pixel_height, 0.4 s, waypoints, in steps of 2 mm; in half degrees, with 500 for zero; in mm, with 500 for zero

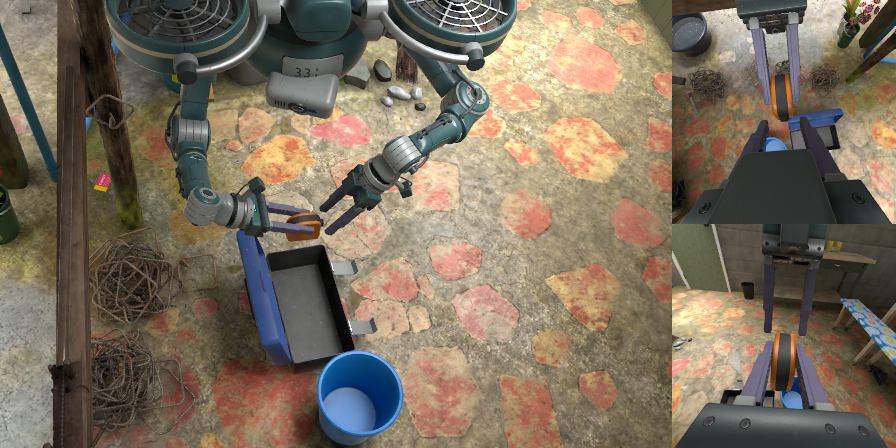R 104 1187 759, 89 41 19, 21 0 -98, 30. L 151 1182 769, -49 86 -11, -20 1 98, 46. Camera 2140, 12 84 54, 99 -14 0

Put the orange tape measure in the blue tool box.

R305221477500500500470 L313226465500500500500
